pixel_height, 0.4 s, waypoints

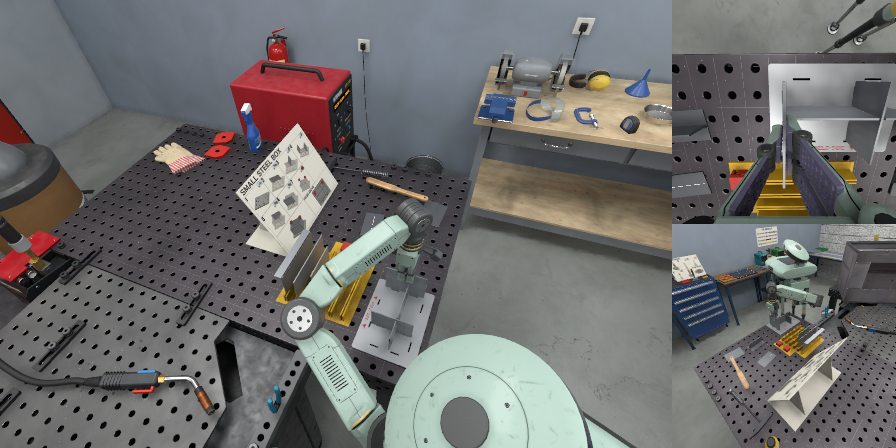R 147 892 626, 0 100 0, -40 0 -91, 3. Base. Camera 1001, -5 72 69, 100 7 0

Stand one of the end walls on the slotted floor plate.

R405276101500500500497 B500500500
